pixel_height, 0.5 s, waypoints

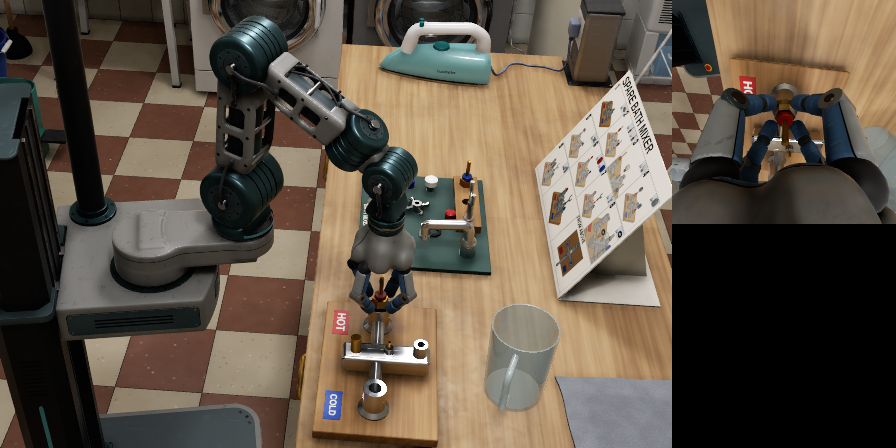R 112 1128 1186, 0 100 0, 73 0 -68, 34, tips 0 -26 158, 26 0 158, 0 27 158, -26 0 158. Base. Camera 1221, 2 63 77, 100 -3 0

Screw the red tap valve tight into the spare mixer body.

R379296092500362500499t500500500i500500500m500499500r500500500 B500500500
